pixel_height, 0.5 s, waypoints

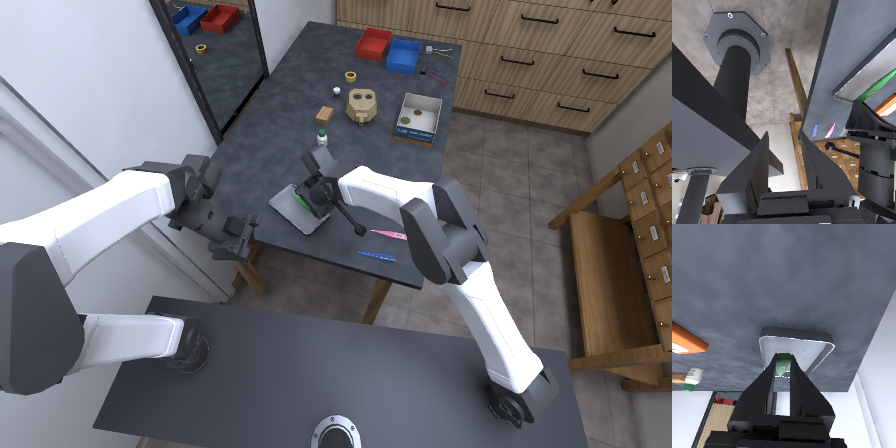R -49 691 450, -41 83 38, -67 1 -74, 18. L -198 585 280, 55 84 -6, 22 -7 97, 41. Camera 731, 0 86 51, 100 0 0

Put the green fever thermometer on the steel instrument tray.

R312218017504501505499 L245250145500500500500
